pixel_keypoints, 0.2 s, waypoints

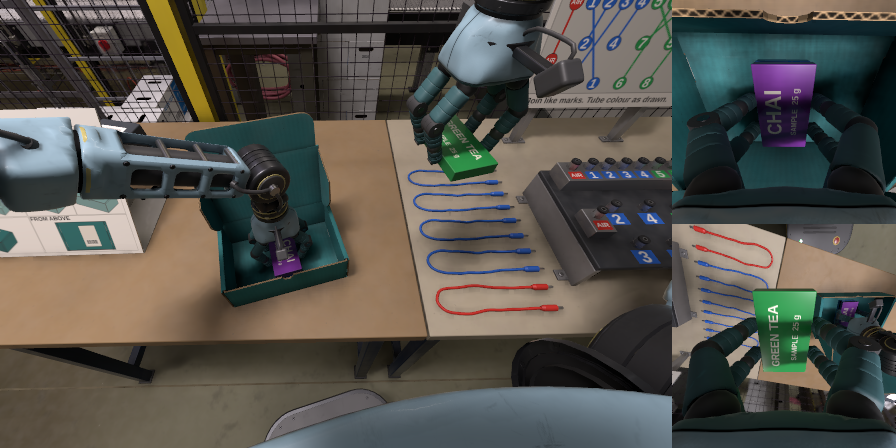R 143 -104 349, 0 58 81, -96 23 -16, 50, tips 19 -33 131, 19 34 131, -19 34 131, -19 -33 131. L -111 55 607, 0 59 81, -96 23 -17, 51, tips 19 33 131, 19 -34 131, -19 -34 131, -19 33 131. Base. Camera 566, 0 -58 -81

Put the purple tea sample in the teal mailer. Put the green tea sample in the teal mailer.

R663202499638365496596378503t500509499i500485497m500486497r500513498 L438488509428546507466533509t500506500i500494500m500494500r500506500 B500500500
